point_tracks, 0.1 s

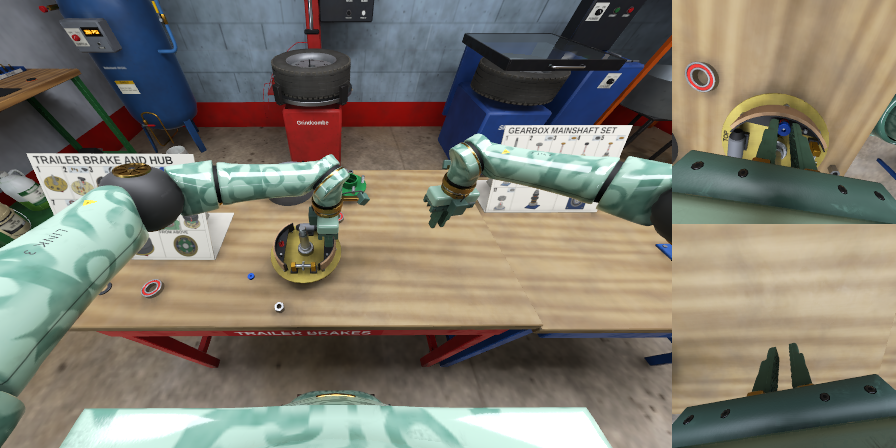R 282 -4 624, 0 64 77, 99 -12 10, 16. L -20 41 609, -1 64 77, 3 77 -64, 17. Base. Head 0 50. Camera 583, 0 -64 -77
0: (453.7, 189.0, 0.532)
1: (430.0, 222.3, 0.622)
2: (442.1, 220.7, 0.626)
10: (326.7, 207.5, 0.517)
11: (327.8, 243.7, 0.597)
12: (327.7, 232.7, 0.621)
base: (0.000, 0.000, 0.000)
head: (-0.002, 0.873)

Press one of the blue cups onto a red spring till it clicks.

0: (453.5, 189.0, 0.533)
1: (429.8, 222.2, 0.623)
2: (441.9, 220.7, 0.627)
10: (327.0, 210.6, 0.526)
11: (327.9, 243.3, 0.612)
12: (327.9, 237.4, 0.624)
